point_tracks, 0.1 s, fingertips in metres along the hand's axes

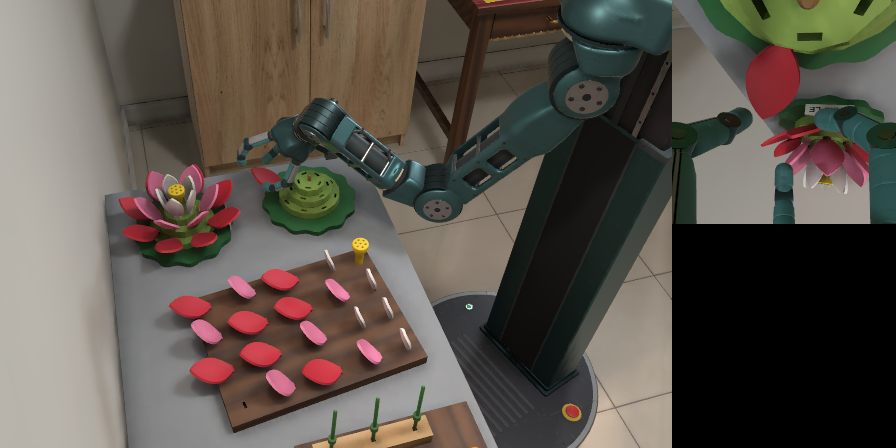R -155 -115 1402, -66 46 59, -31 56 -77, 63, tips 0 -40 153, 34 20 152, -34 20 153. Base. Camera 1057, 3 -68 -74
0: (295.7, 135.3, 1.330)
1: (266.7, 157.1, 1.434)
2: (250.9, 177.0, 1.370)
3 thumb: (0.000, -0.040, 0.153)
4 index: (0.034, 0.020, 0.152)
5 middle: (-0.034, 0.020, 0.153)
base: (0.000, 0.000, 0.000)

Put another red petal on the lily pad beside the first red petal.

0: (289.9, 145.6, 1.286)
1: (261.9, 169.1, 1.390)
2: (247.5, 192.3, 1.326)
3 thumb: (0.000, -0.040, 0.152)
